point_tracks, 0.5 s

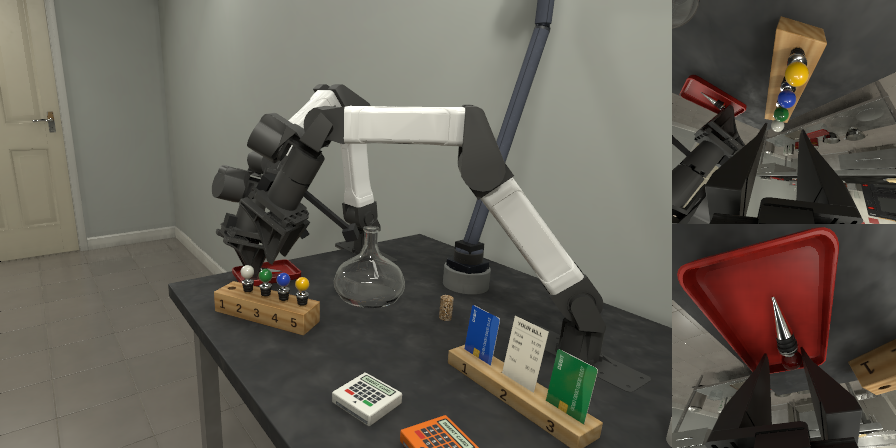R -191 105 1070, -31 94 11, 45 25 -86, 42. L -103 54 845, -48 76 43, -42 23 -88, 42. Camera 420, 2 -96 -28
0: (267.0, 219.2, 1.057)
1: (247.4, 264.5, 1.096)
2: (255.4, 273.5, 1.043)
10: (308.6, 200.9, 0.793)
11: (268.5, 258.2, 0.818)
12: (286.7, 248.1, 0.872)

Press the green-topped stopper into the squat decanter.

0: (269.9, 192.4, 1.046)
1: (247.4, 237.4, 1.097)
2: (261.1, 249.1, 1.019)
10: (308.5, 201.0, 0.793)
11: (268.5, 258.3, 0.818)
12: (286.6, 248.2, 0.872)
